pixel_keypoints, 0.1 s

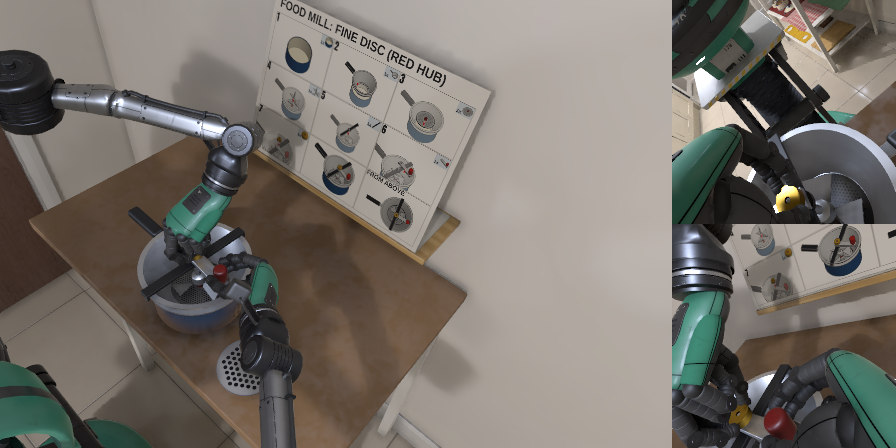R -189 79 790, -81 -12 58, 53 -59 61, 19, tips 15 27 125, 24 61 125, 7 60 125, -10 41 65, -21 39 59. L -244 42 820, -9 68 73, 71 -46 52, 17, tips 21 -30 124, 24 -61 125, 6 -63 125, -10 -42 56, -22 -42 51. Base. Camera 804, 10 -67 -74

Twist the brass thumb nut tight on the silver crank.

R439592501379580503393560499t500503500i500501500m500502500r500499500l500500500 L348462500364532495352541505t495483494i499507497m500508497r500499500l501501501 B500500500
